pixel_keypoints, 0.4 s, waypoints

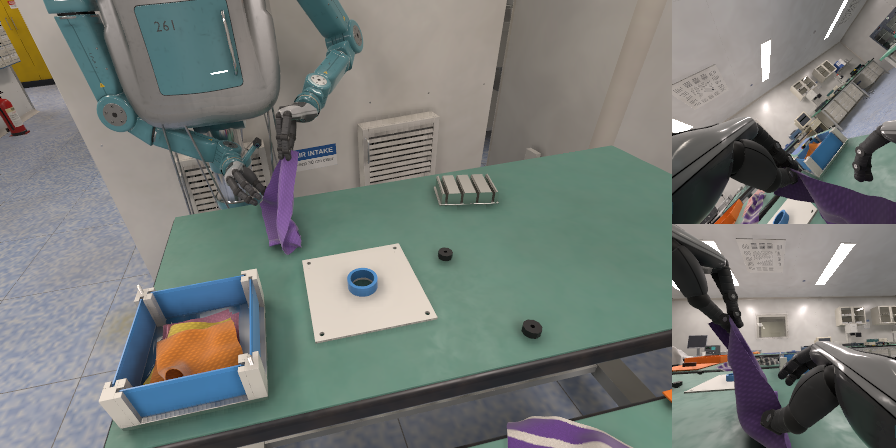R -178 -65 892, 74 65 -18, -30 8 -95, 50, tips 15 15 125, 21 79 126, 4 80 126. L -113 -154 822, -11 99 -9, 25 12 96, 0, tips 14 -38 125, 23 -47 124, 5 -47 125. Base. Camera 503, -8 -81 -57

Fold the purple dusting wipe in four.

R392412503431458497420458509t500505500i500495500m500494500 L455317500t503479492i497511495m500506497
